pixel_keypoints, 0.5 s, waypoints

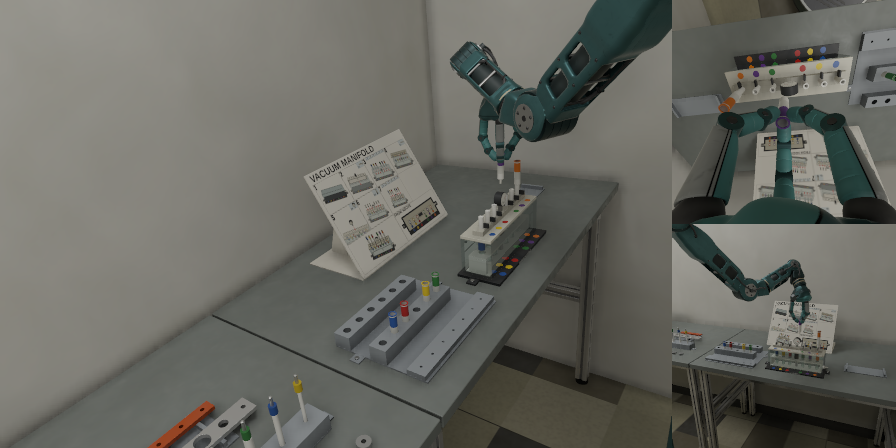R 393 -164 1224, 15 90 40, -96 23 -16, 10, tips 0 -14 152, 11 6 152, -11 6 152. Base. Camera 674, -15 -90 -41

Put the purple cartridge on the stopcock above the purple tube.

R673327538678397536669399539t500513493i484491490m516491490 B500500500
